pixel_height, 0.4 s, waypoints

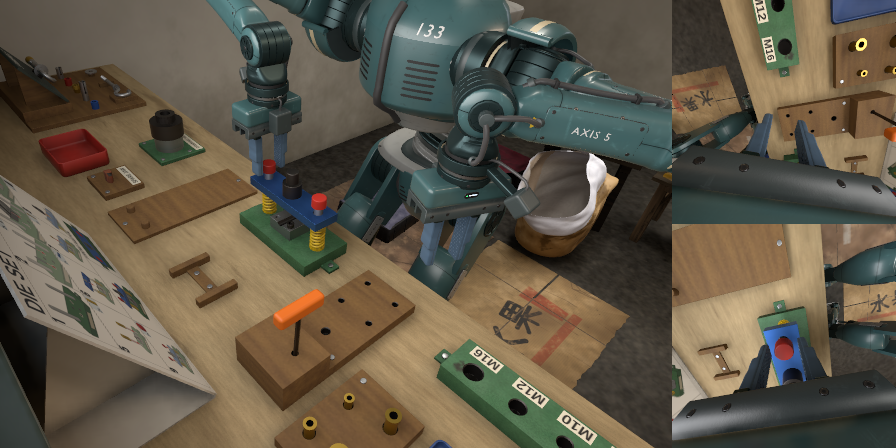R -88 446 745, 1 100 0, 73 -1 69, 38. L 171 408 484, 0 100 0, -94 0 -33, 32. Base. Camera 573, 4 61 79, 100 -7 0

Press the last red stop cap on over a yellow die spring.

R274143170500500500501 L441251165500500500500 B500500500
